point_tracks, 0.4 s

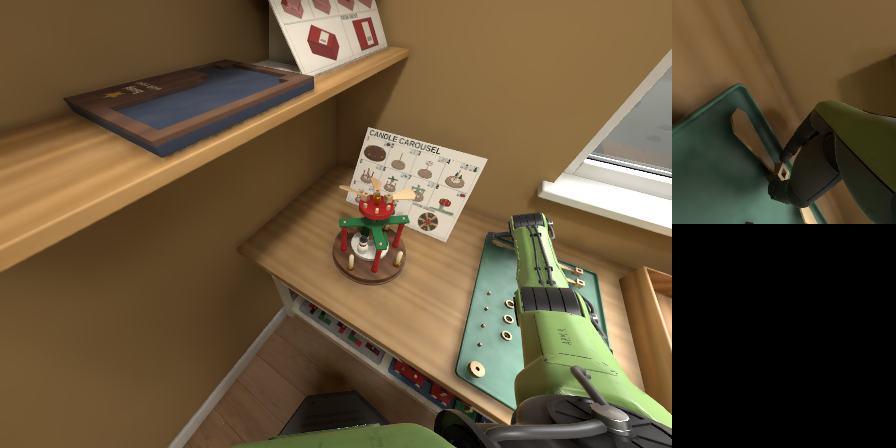R 630 86 761, 43 76 49, 47 -65 60, 13, tips 15 27 124, 15 67 126, 6 44 74, -10 40 66. Base. Camera 642, 0 -68 -73
0: (519.5, 221.4, 0.703)
1: (520.6, 251.9, 0.751)
2: (520.3, 244.9, 0.771)
3: (0.015, 0.027, 0.124)
4: (0.015, 0.067, 0.126)
5: (0.006, 0.044, 0.074)
6: (-0.010, 0.040, 0.066)
base: (0.000, 0.000, 0.000)

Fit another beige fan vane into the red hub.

0: (519.3, 221.3, 0.703)
1: (520.3, 251.0, 0.754)
2: (520.1, 245.7, 0.769)
3: (0.015, 0.031, 0.124)
4: (0.016, 0.059, 0.125)
5: (0.006, 0.044, 0.075)
